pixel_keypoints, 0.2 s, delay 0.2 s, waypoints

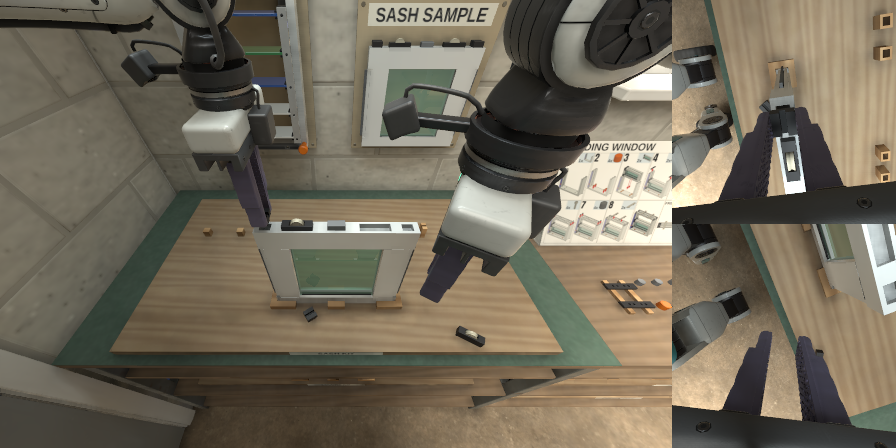R 128 72 305, 0 69 72, 50 -62 60, 25. L -121 -19 379, 0 70 72, 0 -72 70, 23. Base. Head 0 46. Camera 569, 0 -70 -72

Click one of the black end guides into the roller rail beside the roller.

R637481500 L403378507426477485424490526 B500500500 E498500
